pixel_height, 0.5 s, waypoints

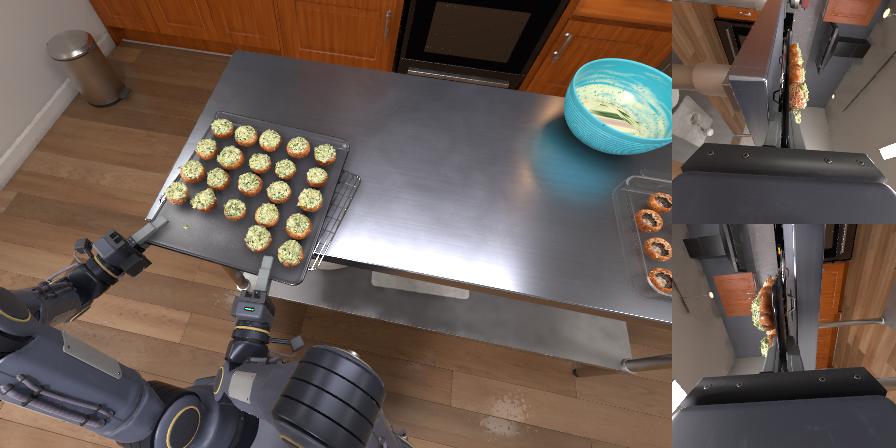R -135 655 251, 13 -1 99, 0 100 0, 7. L -370 655 342, 67 0 74, 0 -100 0, 7. Camera 676, 0 89 46, 100 0 0

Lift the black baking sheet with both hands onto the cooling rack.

R267262023499499500515 L163222022500500500515
